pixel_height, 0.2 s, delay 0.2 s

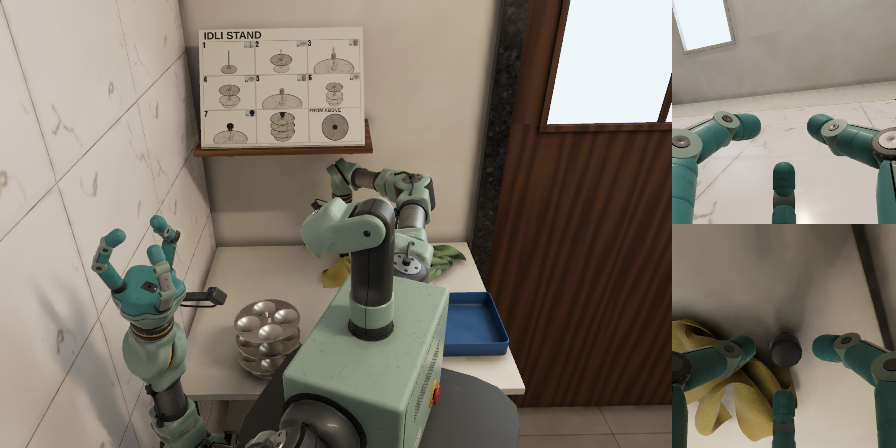R 6 900 1396, 0 100 0, 82 0 57, 48, tips 0 -32 146, 28 16 147, -28 16 147. L -240 349 558, 19 -96 -22, 34 -15 93, 40, tips 0 28 146, 24 -14 147, -24 -14 146. Base. Camera 959, -1 51 86, 100 2 0

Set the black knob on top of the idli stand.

R343247046500500500489t500505499i492496497m508496497 L143239610500500500501t500500501i500500500m500500500 B500500500
